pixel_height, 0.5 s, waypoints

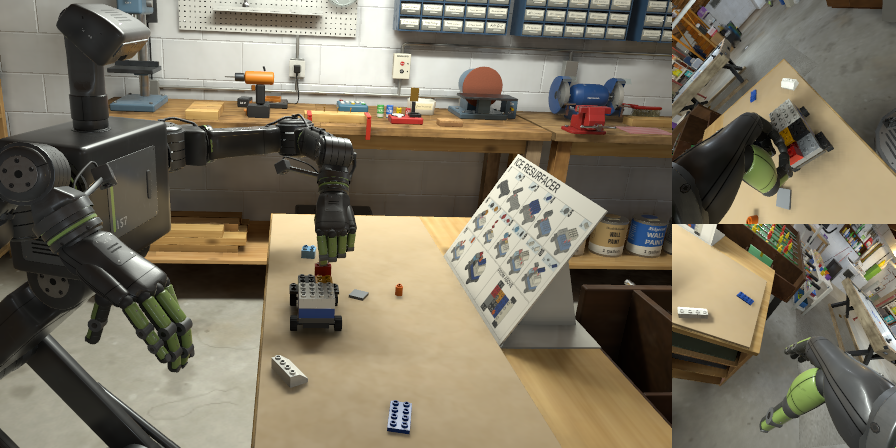R -213 375 622, 0 100 0, 97 0 -24, 96, tips 15 -12 123, 21 106 124, 4 106 125, -13 107 122, -28 104 102. L -1 466 1088, 0 100 1, -6 -1 100, 0, tips 18 -40 107, 19 -52 108, 7 -44 74, -10 -40 66, -22 -39 59. Base. Camera 563, 2 33 94, 100 -5 0

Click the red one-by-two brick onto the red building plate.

R137342188500500500500 L323269085500500500501t501496497i501506497m500500494r500499495l501500497 B500500500
